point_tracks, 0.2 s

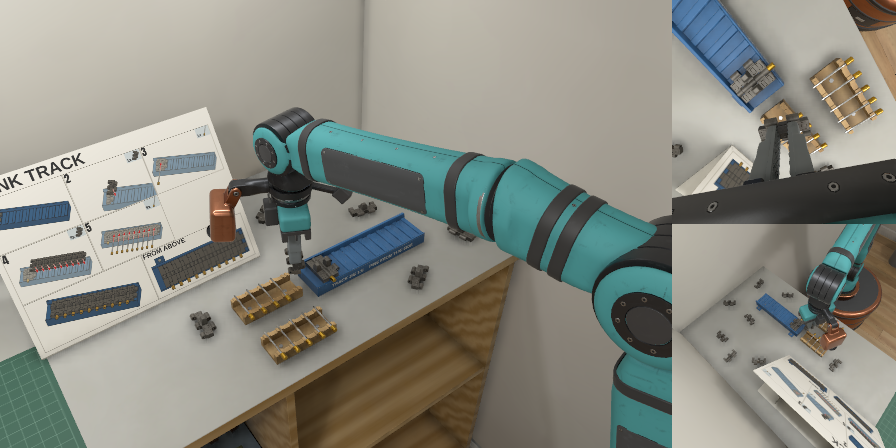R -72 49 1065, 0 77 64, 18 63 -76, 11. Camera 824, 0 -77 -64
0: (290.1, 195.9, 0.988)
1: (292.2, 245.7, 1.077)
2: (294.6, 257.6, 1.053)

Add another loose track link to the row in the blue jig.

0: (327.5, 183.6, 1.033)
1: (325.9, 234.4, 1.117)
2: (330.8, 240.9, 1.103)
